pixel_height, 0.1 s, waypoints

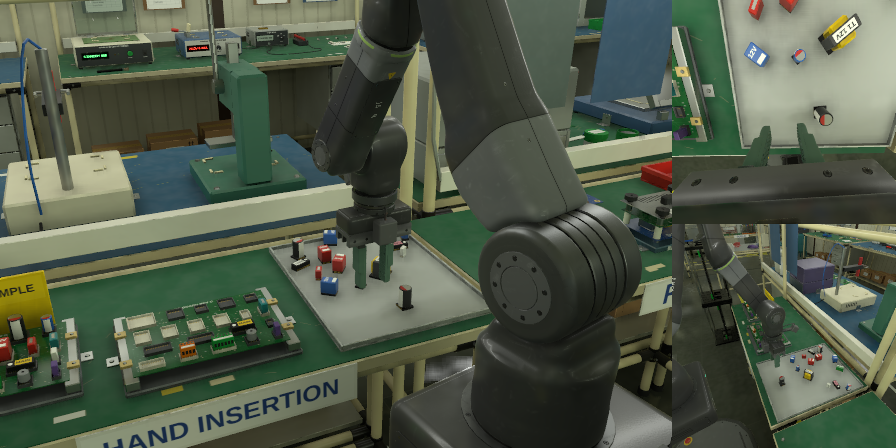R 55 507 903, -1 100 0, 89 1 45, 34. Camera 588, 0 42 91, 100 1 0

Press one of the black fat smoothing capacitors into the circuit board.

R399274070500499499499
